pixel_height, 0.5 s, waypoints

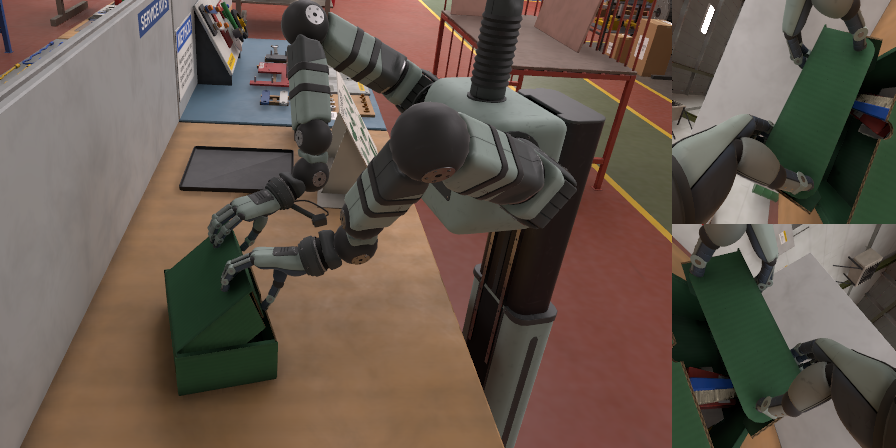R -155 590 943, -48 86 -17, -64 -48 -60, 55, tips 13 7 105, 17 75 105, 3 74 105, -11 71 102. L -106 594 799, -49 86 -16, 87 48 -11, 62, tips 13 -4 106, 17 -81 107, 3 -76 105, -11 -77 102. Base. Camera 747, 3 49 87, 100 -7 0

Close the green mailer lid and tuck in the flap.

R231246149497499512492t500504500i500496500m500497500r500496500 L246293150495501512485t500490499i500507500m500504500r500504500 B500500500
